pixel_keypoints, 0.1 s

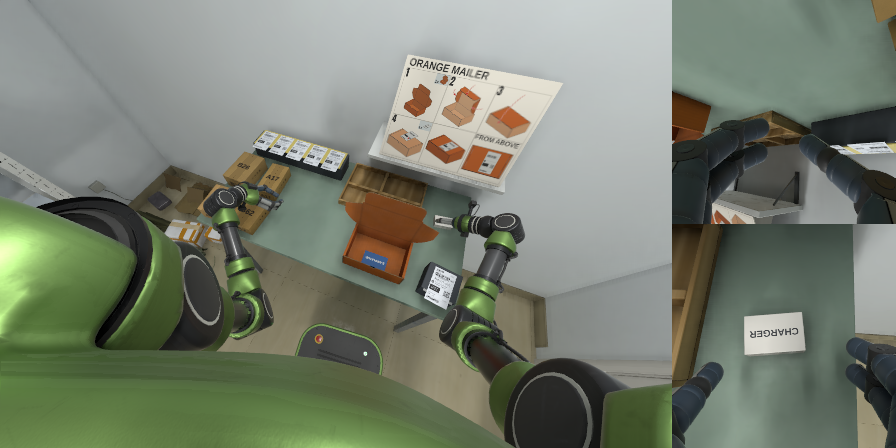R 472 -1 900, 12 -1 99, 97 20 -12, 100, tips 0 -59 146, 12 58 147, -12 58 146. L -235 -100 891, 68 9 73, -40 -79 47, 24, tips 0 21 145, 12 -20 146, -12 -20 146. Base. Camera 1680, 0 -51 -86

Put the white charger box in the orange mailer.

R625496513596490512629500511t500500500i500500500m500500500 L411453500439457497442465503t500501500i500500500m500500500
